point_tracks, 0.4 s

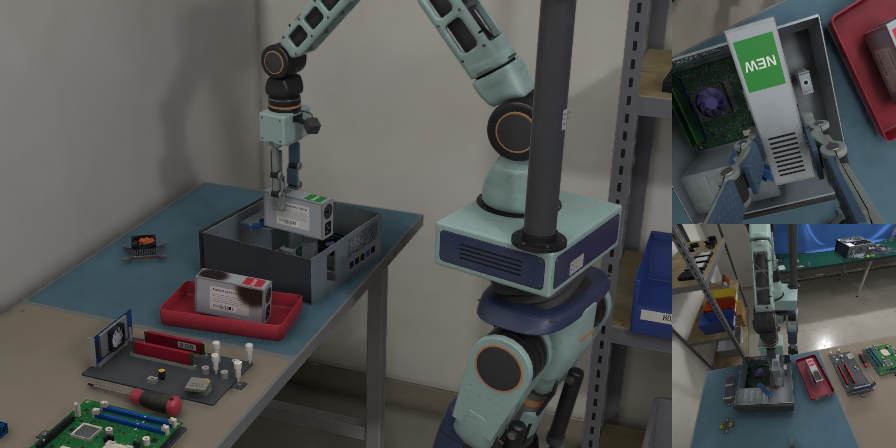R -100 -56 2113, 0 92 38, -52 32 -79, 38. Base. Camera 945, 0 -92 -38
0: (284.2, 138.1, 2.067)
1: (293.0, 190.9, 2.136)
2: (276.9, 199.5, 2.090)
base: (0.000, 0.000, 0.000)

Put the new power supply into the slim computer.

0: (285.1, 162.2, 2.086)
1: (288.8, 216.7, 2.139)
2: (283.3, 219.9, 2.124)
